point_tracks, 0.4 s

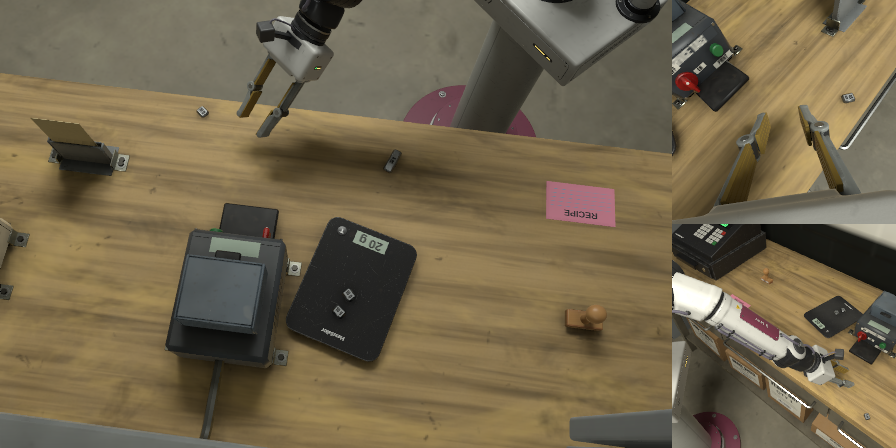R -142 -190 1084, -53 68 50, -67 -70 24, 42. Camera 1902, 2 -33 -94
0: (288.7, 62.3, 1.024)
1: (266.7, 128.4, 1.077)
2: (244.5, 105.4, 1.092)

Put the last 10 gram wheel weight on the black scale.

0: (246.0, 33.1, 1.070)
1: (227.8, 98.2, 1.124)
2: (206.4, 76.8, 1.138)
